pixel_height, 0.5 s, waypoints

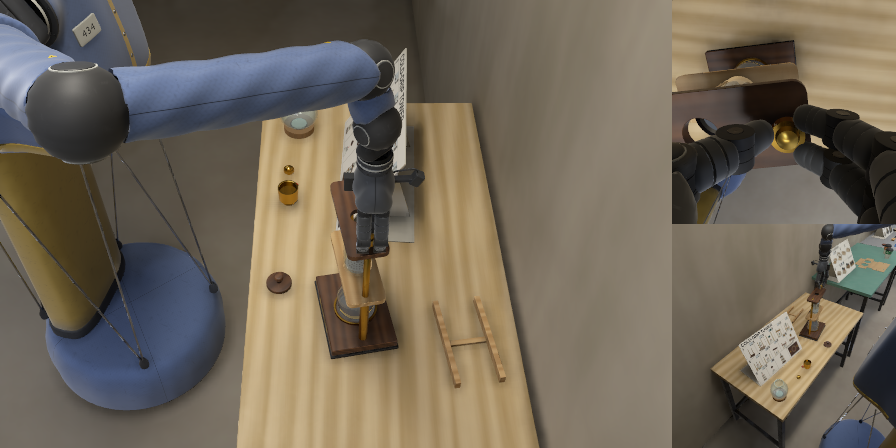R 68 1054 892, 0 100 1, 1 1 -100, 14, tips 0 -19 176, 15 16 177, -15 19 178. Base. Camera 1421, 0 75 66, 100 -1 0

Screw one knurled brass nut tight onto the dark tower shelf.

R369235363500518500486t500507497i500495498m500494498 B500500500
